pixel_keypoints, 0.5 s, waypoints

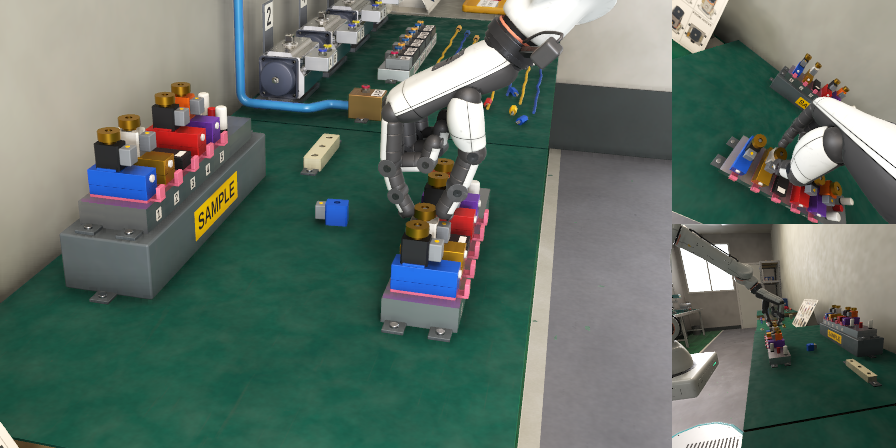R 103 -24 1020, -2 92 40, -97 -11 22, 10, tips 18 45 176, 23 88 179, 9 63 100, -14 58 88, -31 57 79. Base. Camera 517, 2 -91 -41

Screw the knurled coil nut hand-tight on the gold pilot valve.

R594316501603469500573464501t504497500i499504500m499498505r500499504l500499502 B500500500
